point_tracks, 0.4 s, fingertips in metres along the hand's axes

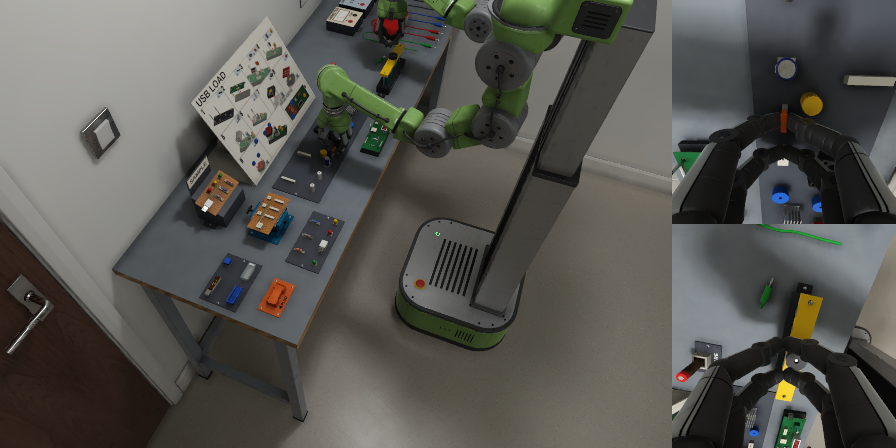R 177 -604 1675, 1 58 81, 99 13 -10, 0, tips 18 -7 146, 18 6 146, -18 5 146, -18 -8 146. L 0 -240 1548, 4 53 85, -92 -31 23, 0, tips 18 6 146, 18 -8 146, -18 -4 145, -18 5 145. Base. Camera 1997, -1 -58 -81
0: (391.7, 4.9, 1.577)
1: (385.7, 38.7, 1.676)
2: (391.8, 39.2, 1.674)
3 thumb: (0.018, -0.007, 0.146)
4 index: (0.018, 0.006, 0.146)
5 middle: (-0.018, 0.005, 0.146)
6 ring: (-0.018, -0.008, 0.146)
10: (333.4, 116.0, 1.446)
11: (331.9, 143.1, 1.550)
12: (338.0, 144.9, 1.545)
13 thumb: (0.018, 0.006, 0.146)
14 index: (0.018, -0.008, 0.146)
15 middle: (-0.018, -0.004, 0.145)
16 ring: (-0.018, 0.005, 0.145)
base: (0.000, 0.000, 0.000)

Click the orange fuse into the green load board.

0: (391.8, 4.9, 1.577)
1: (385.8, 38.7, 1.676)
2: (391.9, 39.2, 1.674)
3 thumb: (0.018, -0.004, 0.145)
4 index: (0.018, 0.003, 0.145)
5 middle: (-0.018, 0.002, 0.144)
6 ring: (-0.018, -0.004, 0.144)
10: (337.6, 98.7, 1.408)
11: (335.8, 127.6, 1.512)
12: (342.0, 129.4, 1.507)
13 thumb: (0.018, -0.022, 0.127)
14 index: (0.018, 0.032, 0.116)
15 middle: (-0.018, 0.032, 0.117)
16 ring: (-0.018, -0.032, 0.117)
